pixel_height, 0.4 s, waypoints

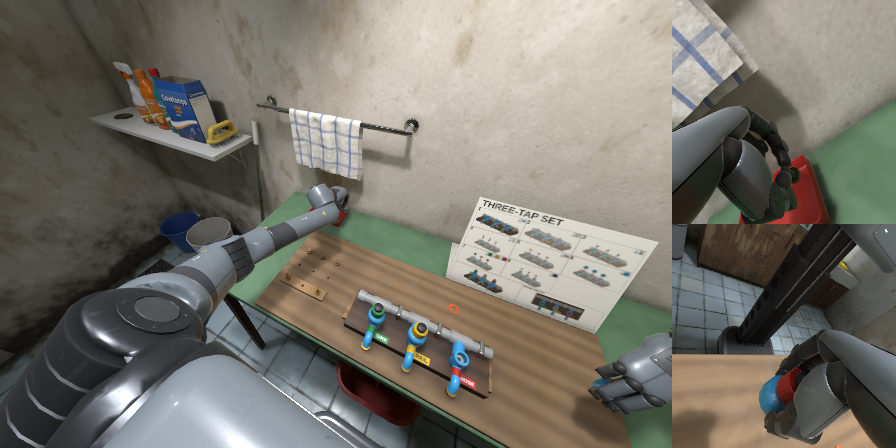R 528 523 85, 1 100 2, -93 1 -36, 36, tips 16 20 124, 26 73 125, 6 71 124, -14 43 56. L 25 596 717, 11 96 27, -38 29 -88, 0, tips 17 -33 108, 24 -52 109, 6 -44 67, -13 -41 60. Base. Camera 702, 0 70 72, 100 0 0

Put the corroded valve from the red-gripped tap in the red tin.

R614390179500500500485t502520495i499488498m500493498r500500500 L335201103503493498500t501497499i500503498m500500500r500500500 B500500500
